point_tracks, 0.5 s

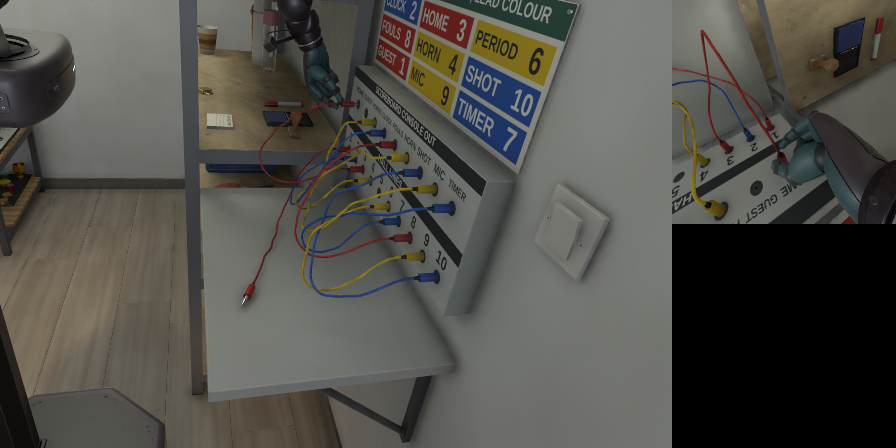R 1 -298 1153, 66 75 4, -31 22 92, 10, tips 16 29 124, 16 65 126, 7 44 68, -10 42 61, -22 40 55. Base. Camera 607, 13 -85 -51
0: (302.4, 61.9, 1.148)
1: (337.4, 96.8, 1.139)
2: (333.5, 102.6, 1.167)
3: (0.016, 0.029, 0.124)
4: (0.016, 0.065, 0.126)
5: (0.007, 0.044, 0.068)
6: (-0.010, 0.042, 0.061)
7: (-0.022, 0.040, 0.055)
base: (0.000, 0.000, 0.000)

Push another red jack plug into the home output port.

0: (302.5, 62.0, 1.149)
1: (336.9, 97.7, 1.143)
2: (334.1, 101.9, 1.163)
3: (0.015, 0.034, 0.124)
4: (0.016, 0.059, 0.126)
5: (0.006, 0.044, 0.074)
6: (-0.010, 0.040, 0.066)
7: (-0.021, 0.039, 0.059)
